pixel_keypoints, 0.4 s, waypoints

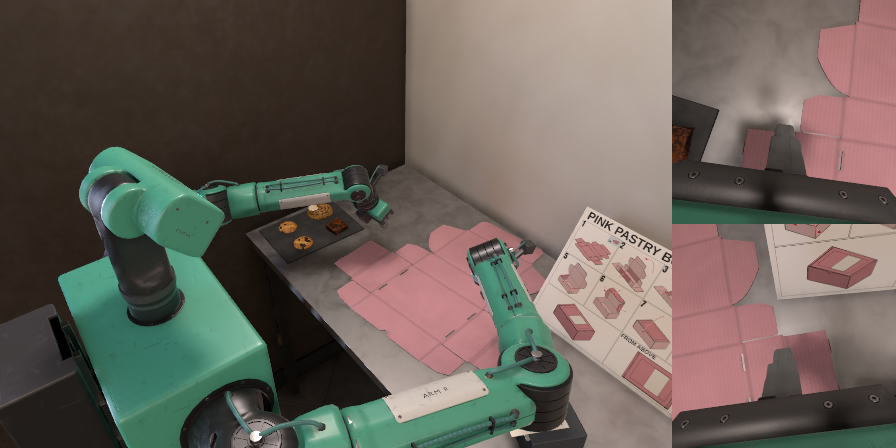R 393 180 1310, 40 52 75, 63 44 -64, 0. L 135 -1 1613, 40 49 77, 65 44 -62, 0. Base. Camera 1083, -7 -79 -61

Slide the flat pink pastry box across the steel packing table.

R678604537682628537692637535 L537488528556521525549515528 B501500500
